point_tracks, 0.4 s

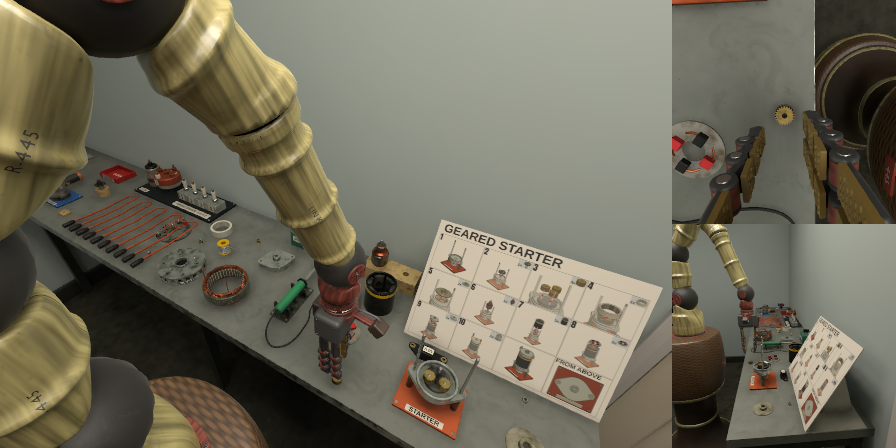R 2 279 672, -2 80 60, -50 51 -70, 35. Base. Camera 710, 2 -80 -60
0: (337.2, 321.7, 0.600)
1: (342.5, 347.1, 0.691)
2: (329.4, 368.4, 0.653)
base: (0.000, 0.000, 0.000)

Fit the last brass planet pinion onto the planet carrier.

0: (336.4, 330.2, 0.614)
1: (341.1, 354.3, 0.705)
2: (328.2, 375.4, 0.666)
